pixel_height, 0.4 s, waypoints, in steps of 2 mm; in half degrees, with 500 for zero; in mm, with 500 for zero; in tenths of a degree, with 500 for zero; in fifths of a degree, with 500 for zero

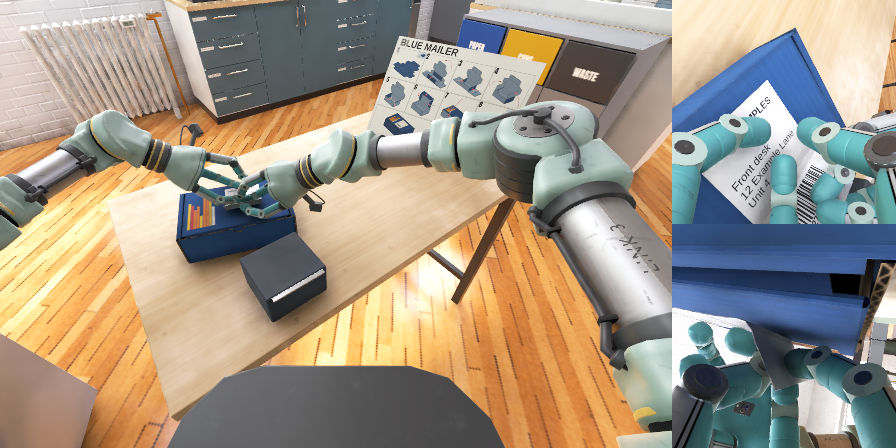R -185 400 472, -85 51 11, -27 -26 -93, 0, tips 0 -5 146, 7 4 146, -5 4 147. L -208 404 526, 75 62 24, 59 -79 19, 20, tips 0 18 147, 16 -9 147, -15 -9 147. Base. Head 0 44. Camera 1282, 0 70 71, 100 0 0

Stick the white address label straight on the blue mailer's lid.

R245201441500500500500t500495498i500500496m499500495 L242193430500500500501t500500500i500500500m499499500 B500500500 E499500
